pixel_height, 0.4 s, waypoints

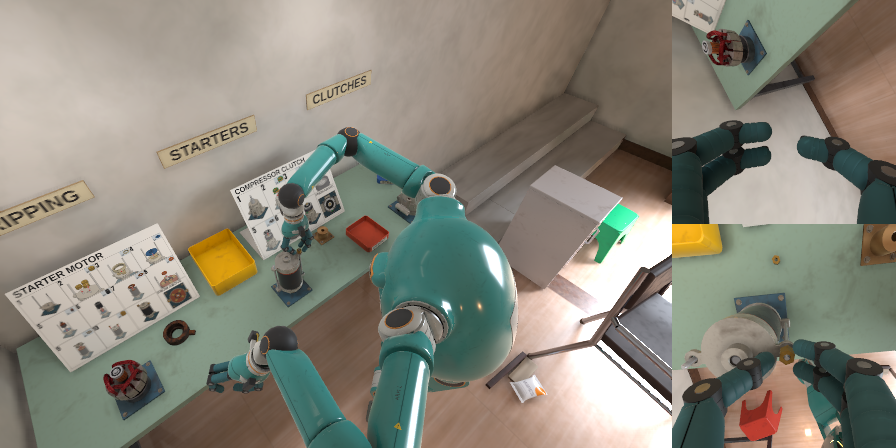R -126 888 716, 0 100 0, 80 0 61, 16, tips 0 -17 146, 12 16 146, -12 16 146. L -253 845 268, -60 79 -9, 80 60 0, 20, tips 0 19 130, 12 -18 131, -12 -18 131. Base. Camera 1087, 0 73 68, 100 0 0

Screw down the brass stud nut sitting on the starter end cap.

R298248198500398500501t500500500i500500500m500501500 L227386242t500500500i500499500m500500500 B500500500
